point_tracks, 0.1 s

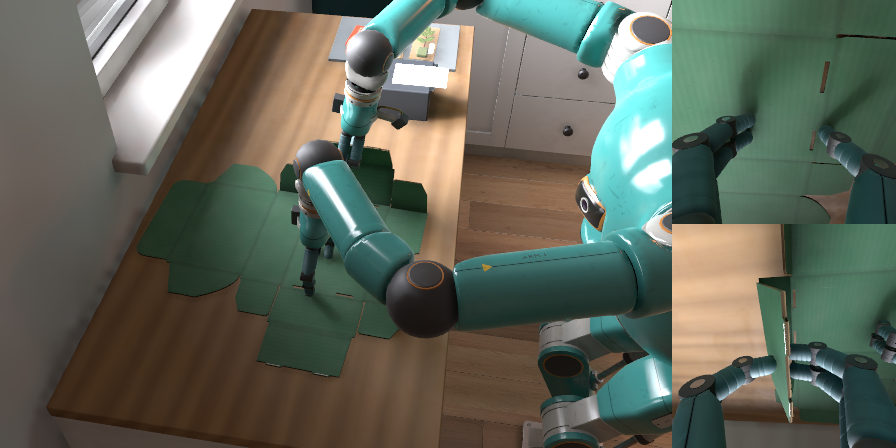R 28 -123 1315, -10 60 79, -24 76 -61, 9, tips 0 -16 128, 12 9 131, -12 11 133. L -33 74 1246, -3 69 72, -23 70 -68, 71, tips 0 47 145, 12 -39 145, -12 -43 146. Base. Camera 951, -1 -71 -71
0: (359.1, 106.4, 1.220)
1: (352.5, 149.4, 1.323)
2: (348.8, 160.6, 1.306)
3: (0.000, -0.016, 0.128)
4: (0.012, 0.009, 0.131)
5: (-0.012, 0.011, 0.133)
10: (316.6, 217.0, 1.160)
11: (308.8, 286.3, 1.215)
12: (322.1, 247.1, 1.277)
13: (0.000, 0.047, 0.145)
14: (0.012, -0.039, 0.145)
15: (-0.012, -0.043, 0.146)
base: (0.000, 0.000, 0.000)

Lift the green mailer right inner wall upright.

0: (363.7, 84.7, 1.251)
1: (356.6, 133.2, 1.351)
2: (350.6, 149.7, 1.311)
3: (0.000, -0.030, 0.129)
4: (0.012, 0.025, 0.131)
5: (-0.012, 0.026, 0.131)
10: (317.3, 220.9, 1.168)
11: (309.2, 290.6, 1.221)
12: (322.8, 250.8, 1.285)
13: (0.000, 0.046, 0.145)
14: (0.012, -0.045, 0.147)
15: (-0.012, -0.044, 0.147)
